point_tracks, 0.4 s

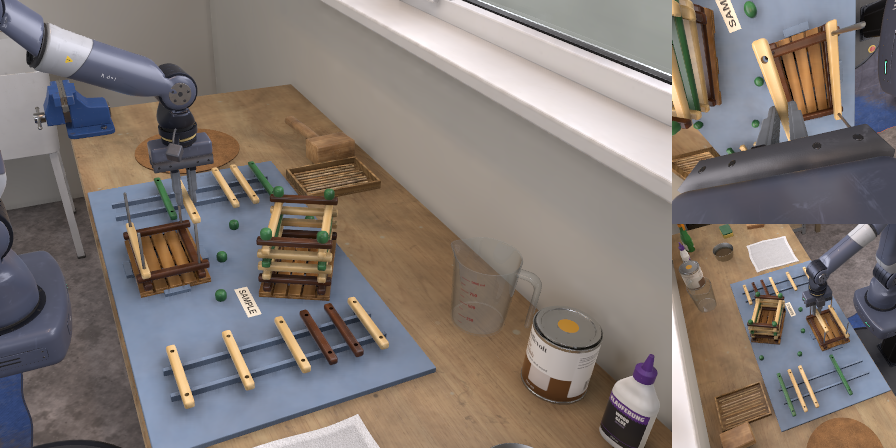R -292 -52 1264, -2 84 53, -91 20 -36, 15. Base. Camera 794, 2 -85 -53
0: (178.3, 139.8, 1.200)
1: (193.8, 194.4, 1.270)
2: (176.0, 197.8, 1.258)
base: (0.000, 0.000, 0.000)

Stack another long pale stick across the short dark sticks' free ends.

0: (179.4, 152.7, 1.213)
1: (191.0, 206.8, 1.281)
2: (180.8, 208.8, 1.274)
